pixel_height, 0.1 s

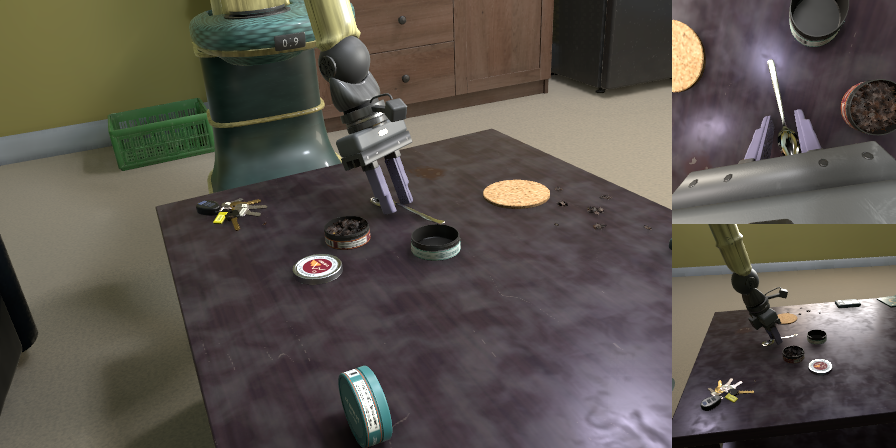R 49 401 884, 26 93 -25, -69 0 -72, 30. Camera 419, -5 44 90, 99 11 0

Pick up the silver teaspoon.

R401194032512500513500
